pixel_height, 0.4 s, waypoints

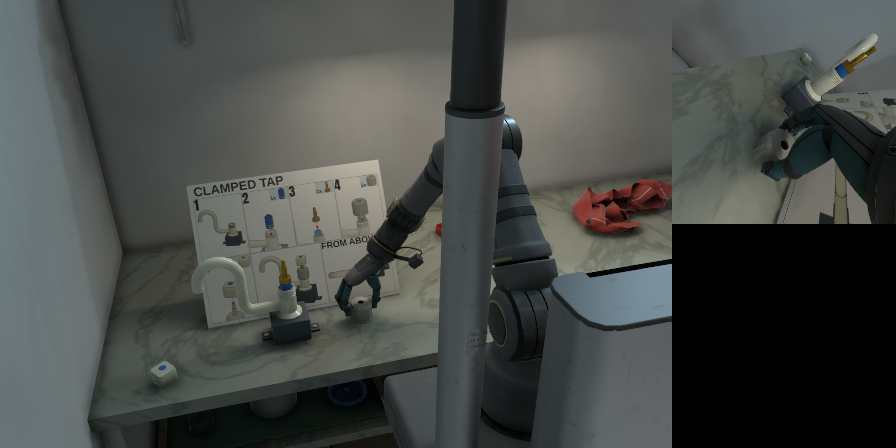R 12 714 1002, 0 100 0, -96 0 -28, 44, tips 13 11 105, 20 69 106, 6 66 106. Base. Camera 742, -3 46 89, 100 6 0

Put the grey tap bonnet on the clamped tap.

R359297048500500499498t500499500i500493500m500499500 B500500500
